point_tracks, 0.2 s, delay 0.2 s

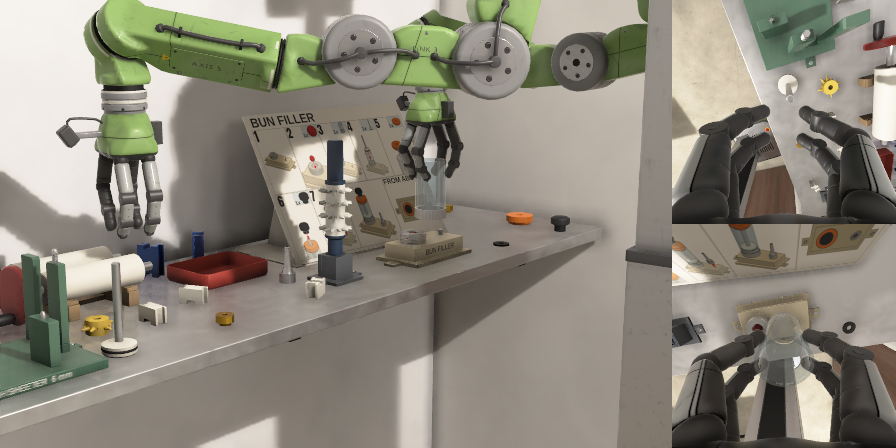R 179 -100 1969, 2 98 21, 78 -15 61, 41, tips 19 -28 146, 18 29 147, -18 28 146, -18 -28 146. L -277 -2 1402, 0 98 21, -50 -18 85, 32, tips 18 24 146, 18 -24 147, -18 -24 147, -18 24 147. Base. Camera 466, 0 -98 -20
0: (430.1, 106.2, 1.944)
1: (418.1, 171.7, 1.950)
2: (441.3, 168.1, 1.988)
3: (0.019, -0.028, 0.146)
4: (0.018, 0.029, 0.147)
5: (-0.018, 0.028, 0.146)
6: (-0.018, -0.028, 0.146)
10: (124.8, 132.6, 1.377)
11: (122.5, 218.4, 1.423)
12: (135.3, 225.2, 1.380)
13: (0.018, 0.024, 0.146)
14: (0.018, -0.024, 0.147)
15: (-0.018, -0.024, 0.147)
16: (-0.018, 0.024, 0.147)
base: (0.000, 0.000, 0.000)

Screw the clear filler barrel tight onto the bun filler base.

0: (413.7, 110.7, 1.904)
1: (406.2, 177.4, 1.911)
2: (420.1, 174.1, 1.947)
3: (0.018, -0.015, 0.142)
4: (0.018, 0.009, 0.141)
5: (-0.018, 0.010, 0.141)
6: (-0.018, -0.008, 0.140)
10: (124.5, 132.9, 1.377)
11: (122.3, 218.6, 1.423)
12: (135.1, 225.4, 1.380)
14: (0.018, -0.024, 0.146)
15: (-0.018, -0.024, 0.146)
16: (-0.018, 0.024, 0.146)
